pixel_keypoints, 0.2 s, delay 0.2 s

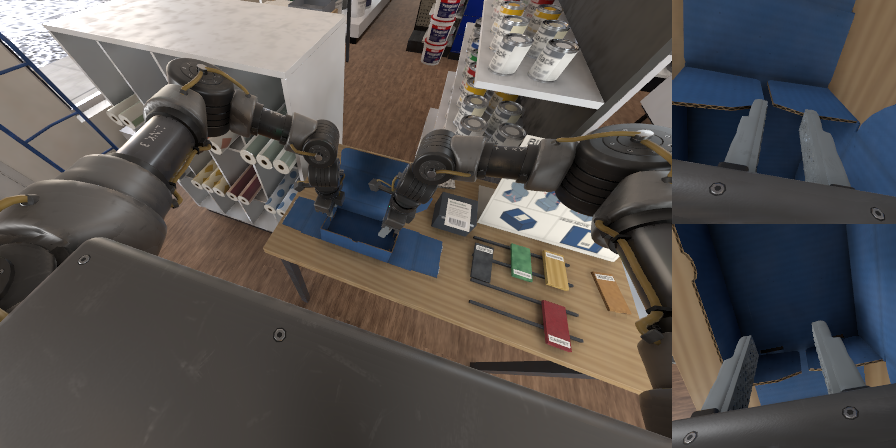R 148 7 679, -15 46 87, 36 -80 49, 46. L -14 -51 747, 7 37 93, 36 -88 32, 28. Base. Camera 683, 0 -53 -85

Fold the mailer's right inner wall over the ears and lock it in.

R602486476580526486582509470 L491452524498469522491490517 B500500500
